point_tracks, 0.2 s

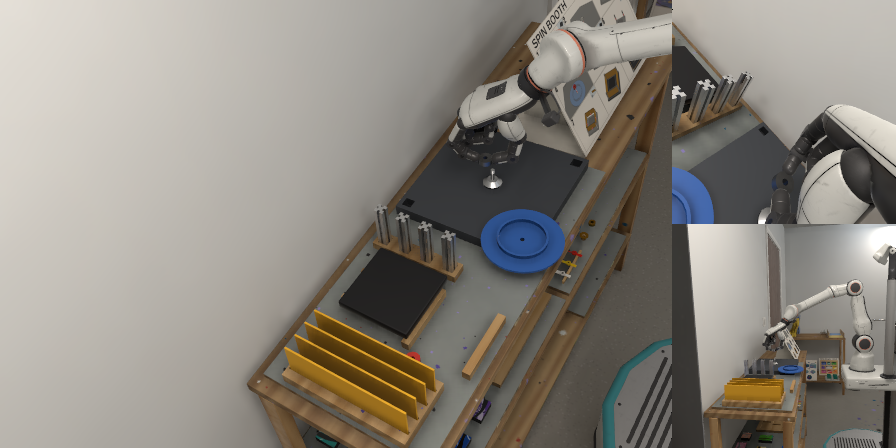R 298 -125 1434, 13 66 74, -95 -13 29, 10, tips 24 44 155, 25 87 156, 9 63 91, -14 59 82, -31 59 74. Base. Camera 1159, -15 -66 -74
0: (485.7, 114.1, 1.345)
1: (491.8, 161.1, 1.430)
2: (476.8, 159.5, 1.438)
3: (0.024, 0.044, 0.155)
4: (0.025, 0.087, 0.156)
5: (0.009, 0.063, 0.091)
6: (-0.014, 0.059, 0.082)
7: (-0.031, 0.059, 0.074)
base: (0.000, 0.000, 0.000)

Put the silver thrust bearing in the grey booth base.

0: (487.2, 105.6, 1.366)
1: (490.8, 151.9, 1.452)
2: (480.7, 151.7, 1.457)
3: (0.024, 0.048, 0.153)
4: (0.025, 0.085, 0.155)
5: (0.009, 0.063, 0.092)
6: (-0.015, 0.060, 0.082)
7: (-0.030, 0.059, 0.074)
